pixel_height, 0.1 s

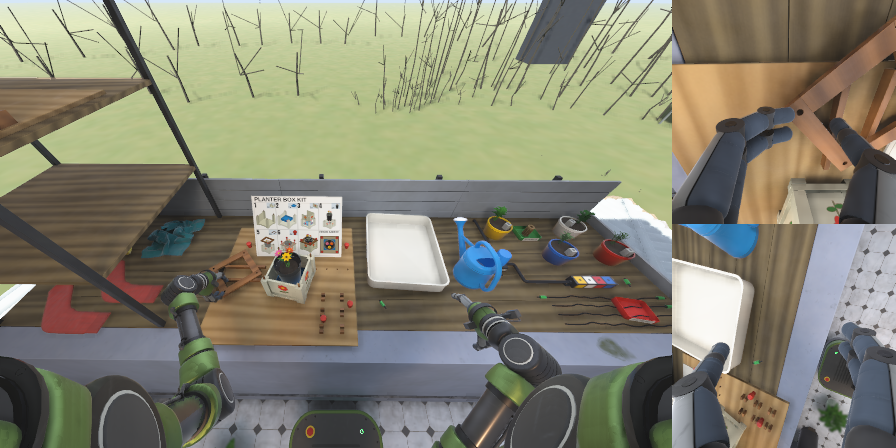R 390 673 259, 18 91 37, 29 31 -90, 124, tips 0 -71 145, 12 70 147, -12 70 147. L -478 861 437, 2 99 13, 11 -13 99, 43, tips 0 62 145, 12 2 139, -12 2 139. Base. Head 0 46. Camera 928, 0 72 70, 100 0 0

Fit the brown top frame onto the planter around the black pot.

R467319255500500500499t500500500i500500500m500500500 L219294057t500500500i500500500m500500500 B500500500
